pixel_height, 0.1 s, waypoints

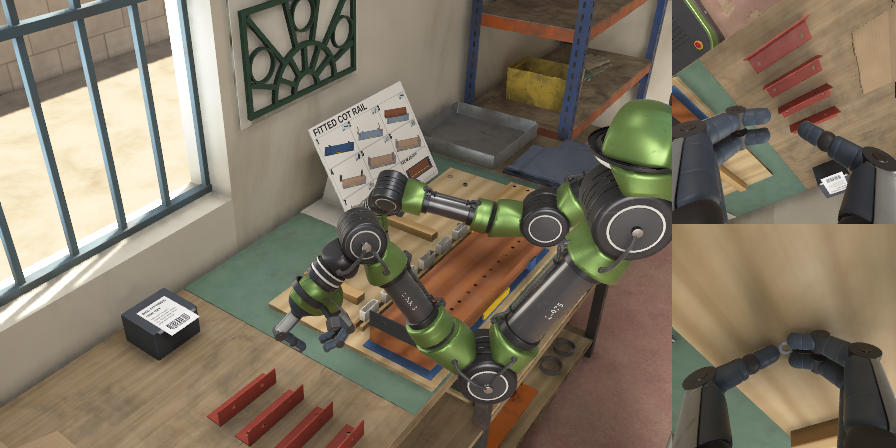R 74 1021 1451, 0 100 0, 47 0 -88, 7, tips 0 -13 129, 12 11 131, -12 11 130. L -55 839 915, -8 100 -1, -95 -7 -31, 26, tips 0 22 129, 12 -21 130, -12 -21 130. Base. Camera 1033, -1 54 84, 100 2 0

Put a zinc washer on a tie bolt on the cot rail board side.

R372255010500500500493t500505501i500494500m500494500 L312347195500499499499t500500500i500500500m500500500 B500500500
